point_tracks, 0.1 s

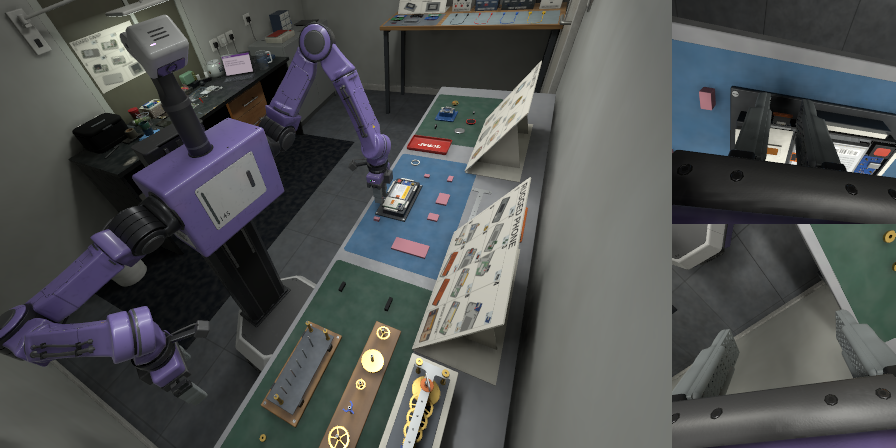R -313 328 671, 14 69 71, 62 50 -61, 94. L 162 -99 1134, 17 70 69, 47 -68 57, 27. Base. Camera 801, -14 -69 -71
0: (158.5, 353.7, 0.587)
1: (180.5, 355.8, 0.706)
2: (198.1, 398.3, 0.637)
10: (377.1, 168.4, 1.051)
11: (382.1, 191.6, 1.148)
12: (377.1, 199.8, 1.121)
base: (0.000, 0.000, 0.000)

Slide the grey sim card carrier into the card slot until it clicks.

0: (158.5, 353.8, 0.587)
1: (180.4, 355.9, 0.706)
2: (198.0, 398.4, 0.637)
10: (377.1, 168.4, 1.051)
11: (382.4, 191.1, 1.149)
12: (376.9, 200.3, 1.119)
